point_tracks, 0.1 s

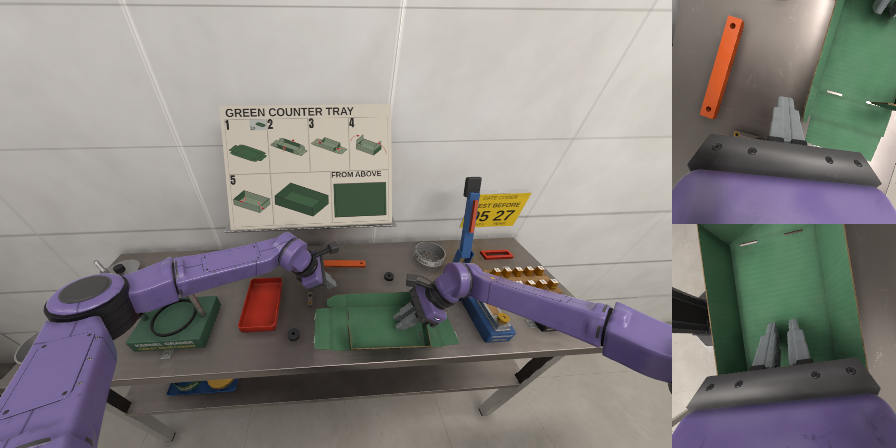R 181 271 653, -56 67 48, -4 -60 80, 16. L -17 181 709, 47 55 69, 15 72 -68, 0. Base. Camera 628, 0 -80 -60
0: (432.9, 298.1, 0.595)
1: (401.7, 326.6, 0.638)
2: (398.3, 314.4, 0.667)
10: (307.5, 266.0, 0.626)
11: (329.9, 285.9, 0.702)
12: (329.0, 280.0, 0.716)
base: (0.000, 0.000, 0.000)

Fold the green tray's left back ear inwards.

0: (431.5, 300.5, 0.602)
1: (401.0, 328.7, 0.646)
2: (397.7, 316.6, 0.675)
10: (308.5, 273.5, 0.641)
11: (330.6, 294.3, 0.712)
12: (329.1, 283.9, 0.735)
base: (0.000, 0.000, -0.001)
